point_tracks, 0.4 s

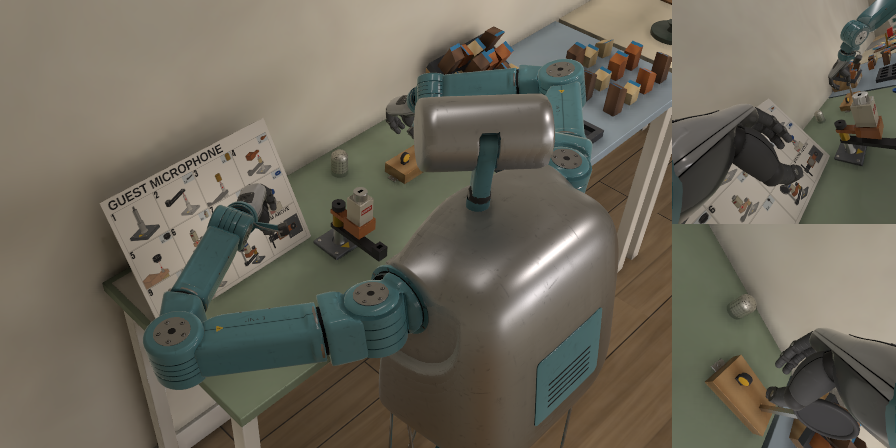R 173 -227 2083, 24 52 82, -73 -46 51, 31, tips 15 24 124, 24 70 126, 7 70 125. L -134 -12 1717, 26 40 88, 12 89 -44, 37, tips 15 -20 125, 24 -73 125, 6 -73 125. Base. Camera 1379, 0 -73 -68
0: (396.8, 98.6, 1.985)
1: (414.0, 134.3, 2.070)
2: (397.8, 125.8, 2.096)
3: (0.015, 0.024, 0.124)
4: (0.024, 0.070, 0.126)
5: (0.007, 0.070, 0.125)
10: (247.6, 191.4, 1.611)
11: (269.6, 229.8, 1.704)
12: (267.3, 204.5, 1.729)
13: (0.015, -0.020, 0.125)
14: (0.024, -0.073, 0.125)
15: (0.006, -0.073, 0.125)
base: (0.000, 0.000, 0.000)

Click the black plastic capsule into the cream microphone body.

0: (396.1, 108.2, 2.006)
1: (413.2, 143.9, 2.090)
2: (398.0, 134.5, 2.117)
3: (0.015, 0.023, 0.124)
5: (0.006, 0.070, 0.125)
10: (247.6, 191.3, 1.611)
11: (269.7, 229.6, 1.704)
12: (267.4, 204.6, 1.729)
14: (0.023, -0.072, 0.125)
